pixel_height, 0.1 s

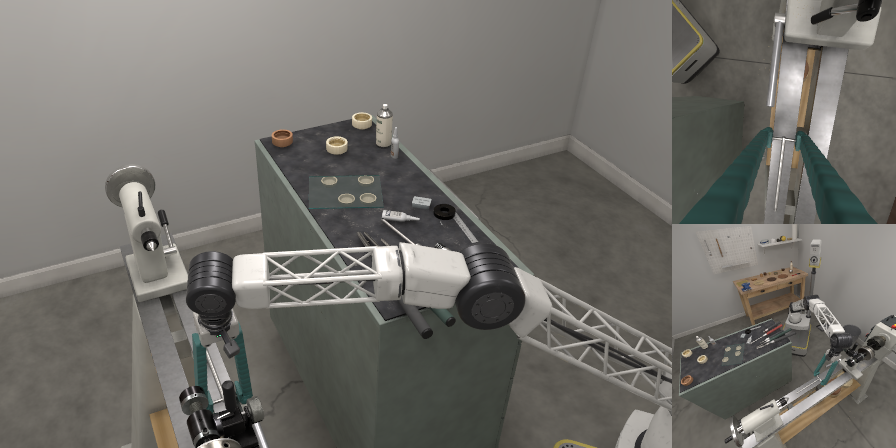R -259 1245 997, -7 98 16, -92 0 -40, 59. Camera 1262, 0 60 80, 100 1 0

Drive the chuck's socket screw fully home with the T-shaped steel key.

R223394024500500501491
